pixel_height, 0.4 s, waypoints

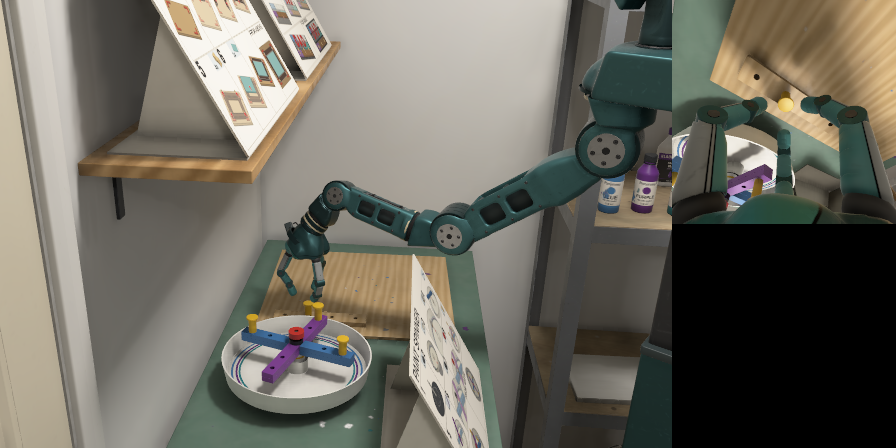R -56 778 1470, -1 100 0, 100 1 0, 46, tips 0 -31 153, 27 16 153, -27 16 152. Base. Camera 869, 0 39 92, 100 -1 0

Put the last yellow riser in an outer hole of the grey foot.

R307289089500501500499t500500500i500500500m500500500 B500500500
